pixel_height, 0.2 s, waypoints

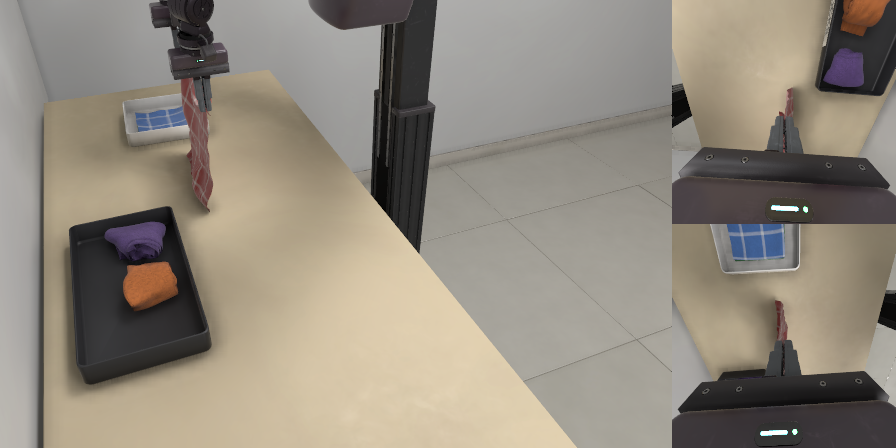R -376 510 1387, 1 100 -3, 93 0 37, 2. L -276 524 1128, -1 100 3, -93 0 -37, 2. Base. Camera 803, 0 60 80, 100 0 0

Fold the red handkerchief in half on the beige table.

R192056281500500500501 L215108265500500500501 B500500500
